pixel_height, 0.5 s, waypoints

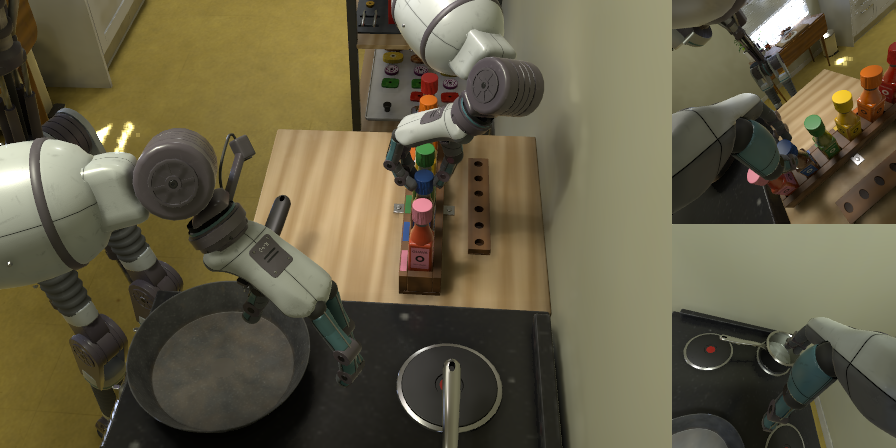R -84 760 570, 0 100 0, 83 0 -55, 119, tips 21 -14 152, 30 130 154, 6 130 155. L 97 904 996, -1 100 1, 94 1 -33, 22, tips 29 -35 153, 34 -81 155, 8 -76 154. Base. Camera 1084, -4 71 70, 100 5 0

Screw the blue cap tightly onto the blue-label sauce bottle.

R299336324i500500500m500500500 L423173190500500500510t498506500i500494500m500492500 B500500500
